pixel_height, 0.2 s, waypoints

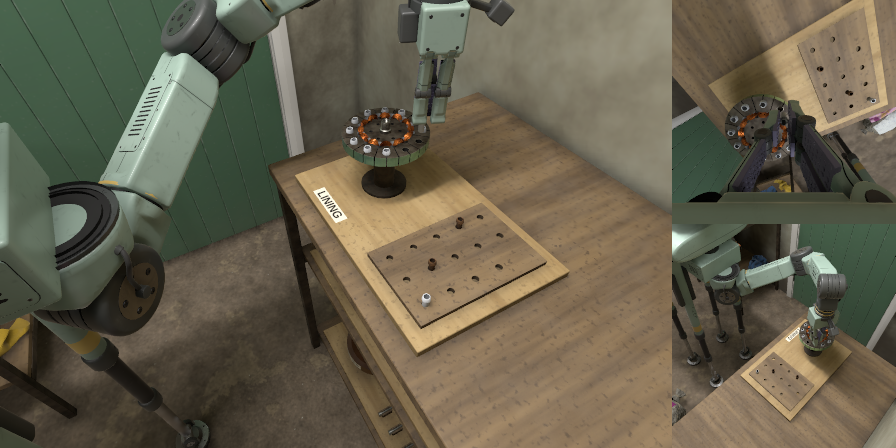R 112 316 516, 0 100 -1, -1 -1 -100, 10. Base. Camera 501, -4 73 69, 100 6 0

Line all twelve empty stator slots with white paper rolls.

R425112174501500500498 B500500500
